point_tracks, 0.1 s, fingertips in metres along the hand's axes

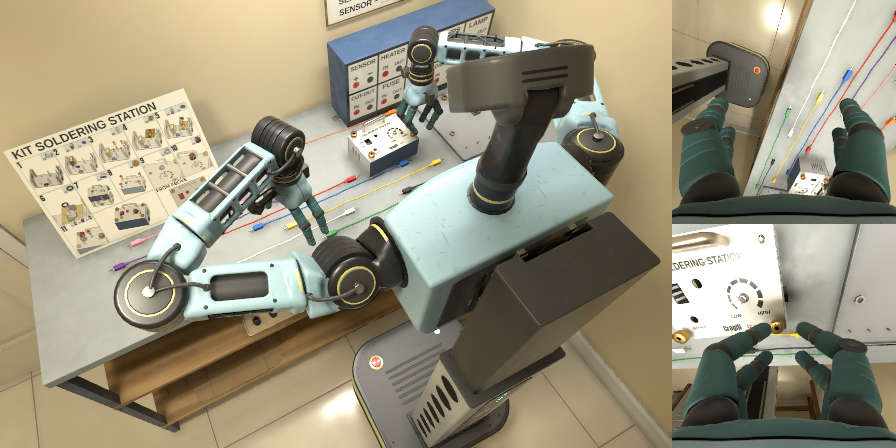R 220 -265 1166, 10 63 77, 91 -37 19, 25, tips 18 -20 131, 19 21 131, -19 21 131, -19 -21 131. L -84 -17 907, 5 54 84, -72 -56 40, 112, tips 19 66 131, 19 -66 131, -19 -66 131, -19 66 131. Base. Camera 963, -5 -54 -84
0: (420.0, 83.6, 1.074)
1: (410.3, 126.0, 1.162)
2: (425.1, 120.5, 1.171)
3 thumb: (0.018, -0.020, 0.131)
4 index: (0.019, 0.021, 0.131)
5 middle: (-0.019, 0.021, 0.131)
6 ring: (-0.019, -0.021, 0.131)
10: (286.1, 178.7, 0.806)
11: (273.2, 197.7, 0.933)
12: (316.8, 233.3, 0.880)
13 thumb: (0.019, 0.066, 0.131)
14 index: (0.019, -0.066, 0.131)
15 middle: (-0.019, -0.066, 0.131)
16 ring: (-0.019, 0.066, 0.131)
base: (0.000, 0.000, 0.000)

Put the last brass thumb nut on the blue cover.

0: (419.8, 75.9, 1.090)
1: (416.7, 120.0, 1.173)
2: (426.8, 110.6, 1.189)
3 thumb: (0.018, -0.021, 0.131)
6 ring: (-0.019, -0.022, 0.131)
10: (286.1, 178.6, 0.806)
11: (273.3, 197.7, 0.934)
12: (316.8, 233.2, 0.880)
